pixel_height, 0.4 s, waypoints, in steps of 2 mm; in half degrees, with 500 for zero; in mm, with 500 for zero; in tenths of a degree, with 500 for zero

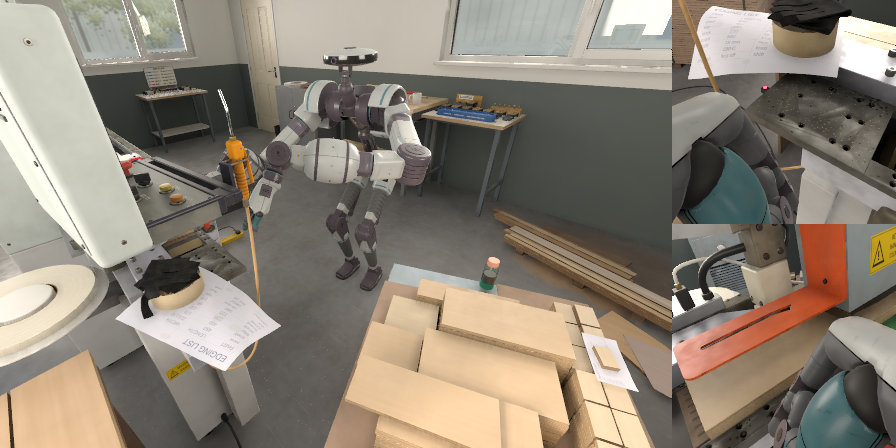R -515 538 968, -4 74 -67, -100 2 8, 0, tips 30 54 100, 26 56 153, 8 55 93. L -306 523 851, -48 87 8, -9 -14 99, 0, tips 29 -54 100, 26 -60 154, 9 -55 93. Base. Camera 1461, -1 52 85, 100 3 0

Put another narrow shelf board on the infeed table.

R219197472501501500500t500501500i500503501m500500500 L278220470501501499500t500499500i500500500m500501501 B500500500
